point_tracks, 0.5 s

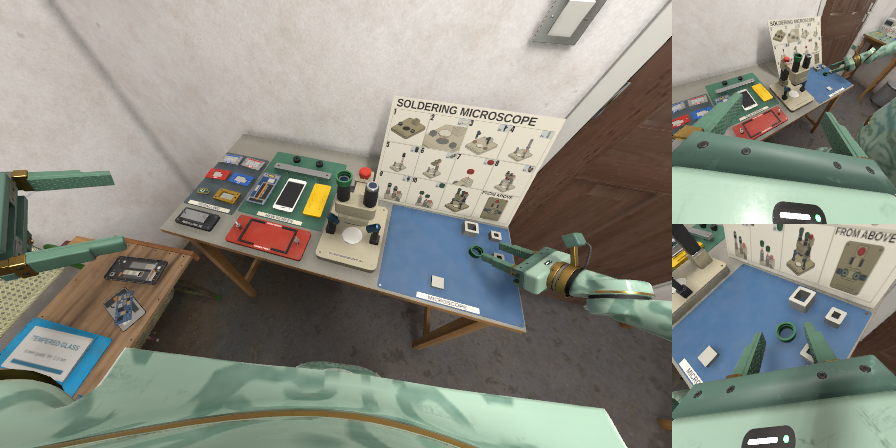R 408 73 571, -39 -28 88, 88 -39 27, 54. L -305 -20 297, 76 -22 61, 53 75 -40, 110. Base. Camera 1331, 0 -57 -82
0: (553.8, 274.0, 0.466)
1: (484.8, 257.9, 0.561)
2: (504.8, 245.4, 0.581)
10: (-61.2, 229.4, 0.224)
11: (111.9, 246.9, 0.272)
12: (99.6, 175.6, 0.323)
base: (0.000, 0.000, 0.000)

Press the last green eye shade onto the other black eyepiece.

0: (530.8, 270.2, 0.506)
1: (470.0, 255.5, 0.601)
2: (489.3, 243.8, 0.621)
10: (-61.2, 229.4, 0.224)
11: (111.9, 246.9, 0.272)
12: (99.6, 175.7, 0.323)
